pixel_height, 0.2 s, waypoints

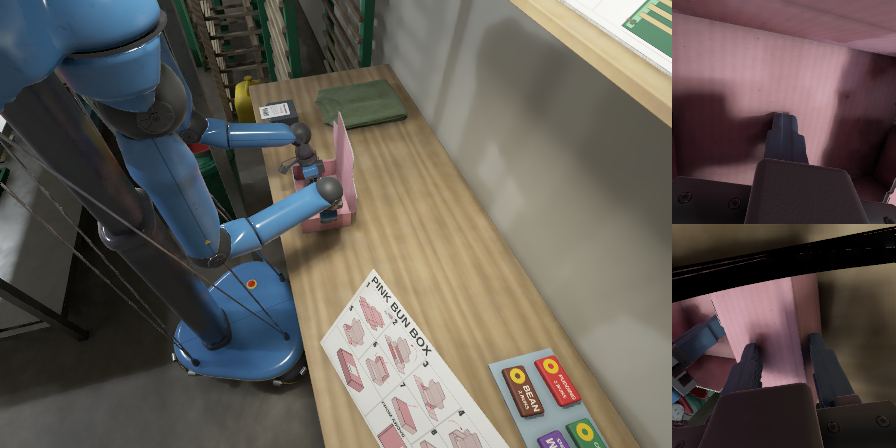R -46 893 702, -8 91 41, 18 41 -89, 47. L -74 953 837, 23 94 -26, 14 -30 -94, 0. Base. Camera 970, -1 81 59, 100 1 0

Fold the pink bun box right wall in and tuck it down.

R324213066459501492490 L317193009500500500501 B500500500
